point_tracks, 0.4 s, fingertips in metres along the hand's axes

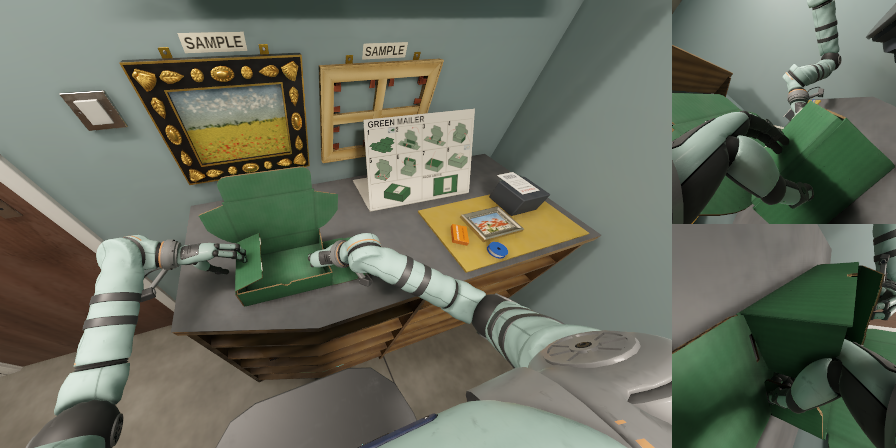R -44 93 654, -8 -1 100, -98 19 -8, 0, tips 10 30 105, 18 40 103, 4 40 103. L -252 100 551, 54 45 71, -80 54 26, 51, tips 13 -7 104, 18 -72 105, 3 -69 104. Base. Head -18 44. Camera 564, 2 -67 -74
0: (320.6, 262.5, 0.535)
1: (323.4, 254.3, 0.655)
2: (316.7, 255.7, 0.654)
3 thumb: (0.010, 0.030, 0.105)
4 index: (0.018, 0.040, 0.103)
5 middle: (0.004, 0.040, 0.103)
10: (182.9, 245.4, 0.465)
11: (223.1, 270.7, 0.560)
12: (242.7, 256.7, 0.542)
13 thumb: (0.013, -0.007, 0.104)
14 index: (0.018, -0.072, 0.105)
15 middle: (0.003, -0.069, 0.104)
base: (0.000, 0.000, 0.000)
head: (-0.313, 0.763)

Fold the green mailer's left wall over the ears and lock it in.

0: (321.4, 264.9, 0.543)
1: (323.8, 255.9, 0.663)
2: (317.2, 257.3, 0.662)
3 thumb: (0.016, 0.051, 0.096)
4 index: (0.017, 0.034, 0.101)
5 middle: (0.004, 0.038, 0.102)
10: (206.1, 243.5, 0.480)
11: (232.2, 271.7, 0.575)
12: (256.2, 259.7, 0.566)
15 middle: (0.003, -0.073, 0.105)
